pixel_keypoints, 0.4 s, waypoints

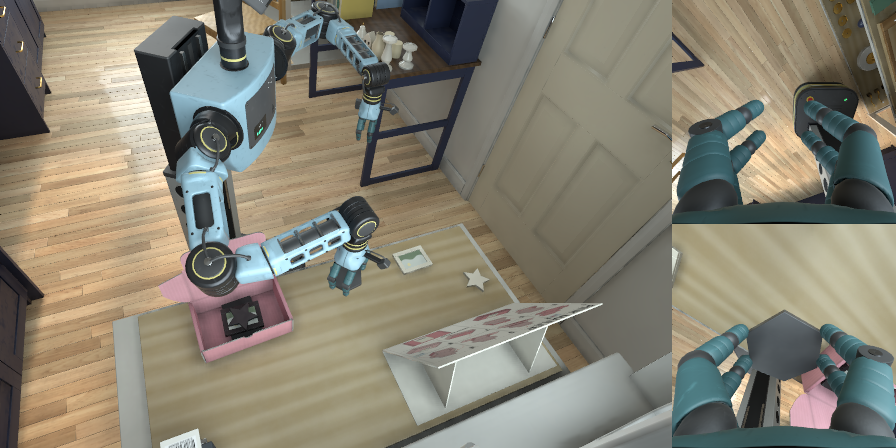R 30 126 1037, -8 63 77, -49 65 -58, 70, tips 19 -43 131, 19 44 131, -19 44 131, -19 -44 131. L 102 -311 1435, -8 63 77, -25 74 -63, 39, tips 19 27 131, 19 -28 131, -19 -28 131, -19 27 131. Base. Camera 1051, 8 -63 -77

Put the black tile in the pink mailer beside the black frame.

R516531500518558496503590504t500511500i500482499m500479499r500520499 L534319500527372498530355502t500500500i500500500m500500499r500500500 B470511392
